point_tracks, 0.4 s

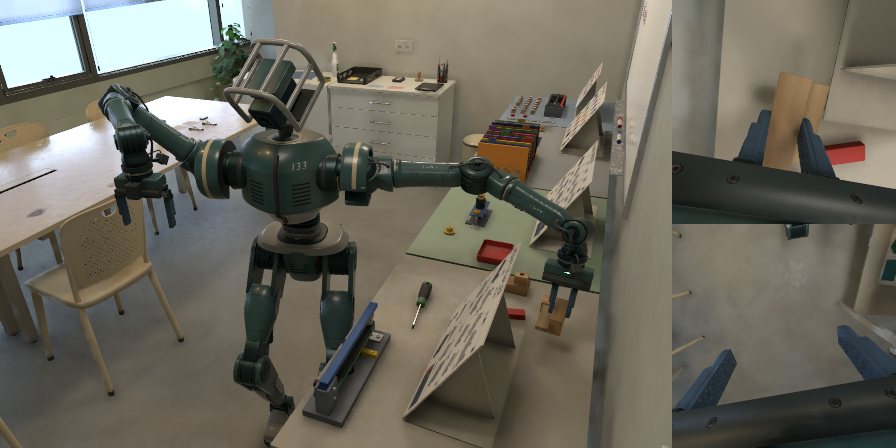R -458 -7 1304, 4 89 46, 98 6 -18, 110. L 564 217 1339, -10 96 26, -87 -22 45, 29. Base. Camera 925, -3 -89 -46
0: (138.2, 174.6, 1.248)
1: (124.2, 218.5, 1.316)
2: (172.8, 221.4, 1.292)
10: (569.2, 264.3, 1.308)
11: (548.6, 306.3, 1.350)
12: (569.2, 311.9, 1.328)
base: (0.000, 0.000, 0.000)

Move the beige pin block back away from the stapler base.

0: (138.2, 174.6, 1.249)
1: (124.2, 218.5, 1.316)
2: (172.7, 221.5, 1.292)
10: (569.1, 278.3, 1.309)
11: (550.5, 320.3, 1.349)
12: (567.8, 325.2, 1.330)
